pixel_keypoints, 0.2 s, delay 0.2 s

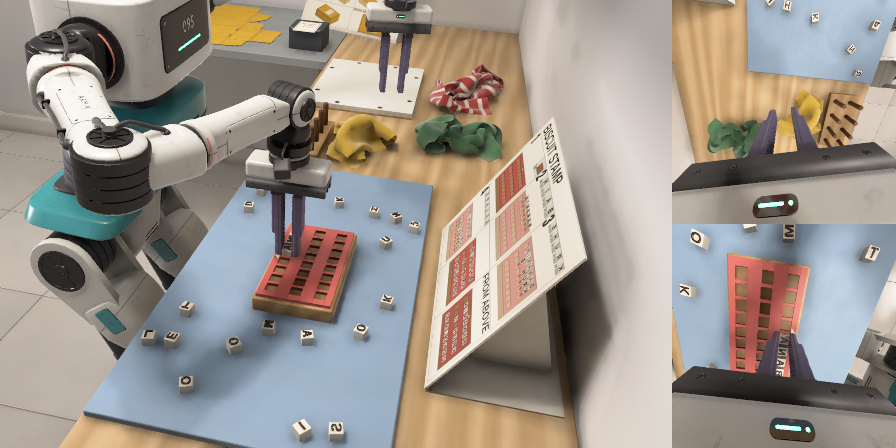R -82 39 1043, -6 84 55, -98 -16 14, 17. L 119 -296 1309, -5 84 55, -100 -2 -6, 27. Base. Camera 664, 5 -84 -55

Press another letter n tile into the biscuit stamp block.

R452437497465532496438526498 L560208500 B500500500
